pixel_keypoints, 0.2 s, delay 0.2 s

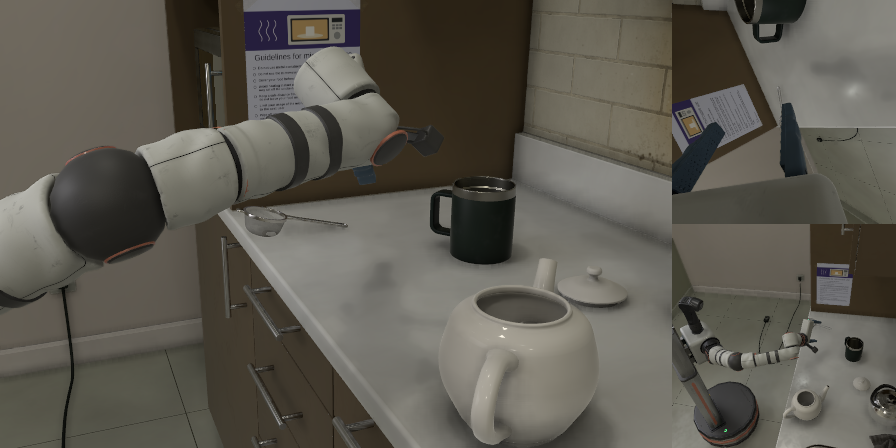R 38 -65 913, 19 33 92, 9 93 -35, 88. Camera 386, -1 -95 -31

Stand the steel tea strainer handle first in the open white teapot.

R527421542526376528542495563
